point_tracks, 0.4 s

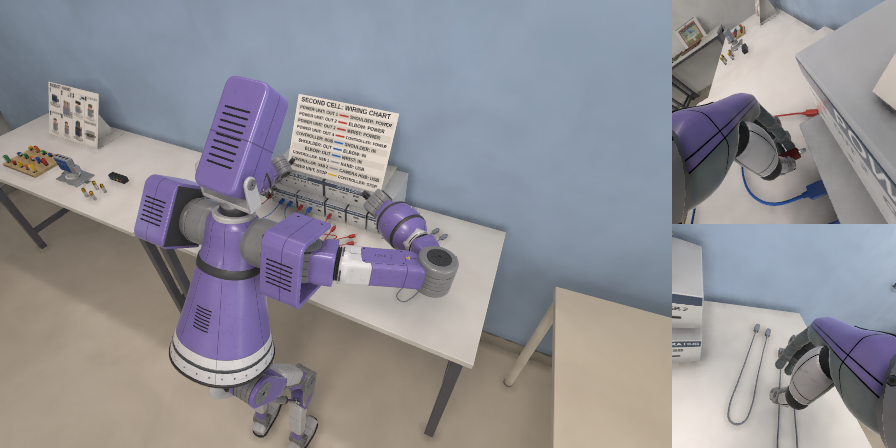R 215 24 1295, 1 65 76, 90 -33 27, 25, tips 15 26 125, 24 67 125, 7 67 125, -10 40 66. L -285 -127 1653, 8 65 75, 92 25 -31, 8, tips 15 -34 124, 23 -57 126, 7 -58 125, -10 -43 55. Base. Camera 1113, -3 -72 -69
0: (402.9, 205.8, 1.204)
1: (392.8, 232.4, 1.289)
2: (404.3, 227.9, 1.301)
3: (0.015, 0.026, 0.125)
4: (0.024, 0.067, 0.125)
5: (0.007, 0.067, 0.125)
6: (-0.010, 0.040, 0.066)
10: (262.9, 172.7, 1.562)
11: (271.8, 194.4, 1.648)
12: (266.2, 192.9, 1.657)
13: (0.015, -0.034, 0.124)
14: (0.023, -0.057, 0.126)
15: (0.007, -0.058, 0.125)
16: (-0.010, -0.043, 0.055)
base: (0.000, 0.000, 0.000)

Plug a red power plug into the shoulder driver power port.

0: (402.9, 205.8, 1.204)
1: (392.8, 232.5, 1.289)
2: (404.4, 227.9, 1.301)
3: (0.015, 0.027, 0.125)
5: (0.007, 0.066, 0.125)
10: (264.4, 177.3, 1.582)
11: (272.4, 198.2, 1.670)
12: (268.4, 197.1, 1.676)
13: (0.018, -0.051, 0.118)
14: (0.021, -0.047, 0.122)
15: (0.006, -0.051, 0.122)
16: (-0.010, -0.043, 0.056)
